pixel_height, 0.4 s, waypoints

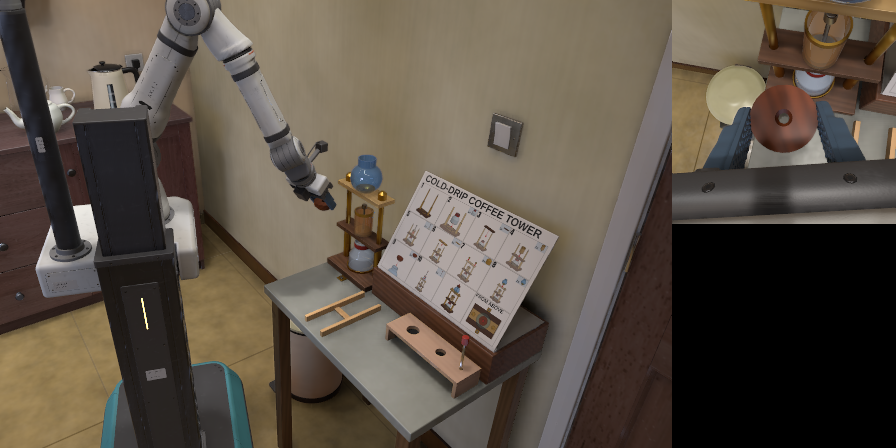R -17 666 1298, 38 80 47, 78 0 -63, 51. Base. Camera 929, 1 49 87, 100 -3 0

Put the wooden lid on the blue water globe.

R344153394500522500496 B500500500
